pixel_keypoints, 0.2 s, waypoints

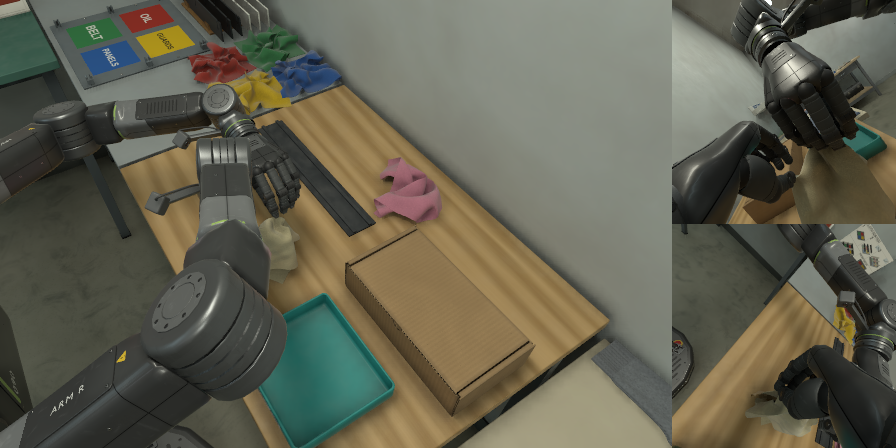R -185 15 890, 16 73 66, -51 -51 69, 0, tips 15 52 120, 21 56 125, 3 57 125, -13 52 122, -28 54 110. L -111 -28 928, 35 90 26, -44 -9 89, 9, tips 15 -36 124, 21 -60 125, 4 -60 125, -13 -60 122, -28 -62 110. Base. Camera 841, 0 -65 -76

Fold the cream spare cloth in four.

R371428495395515495390506496t504517490i499484493m501492496r500500500 L411378500433470507441473494t499508501i500496500m500497500r500497500l500496500 B500500500
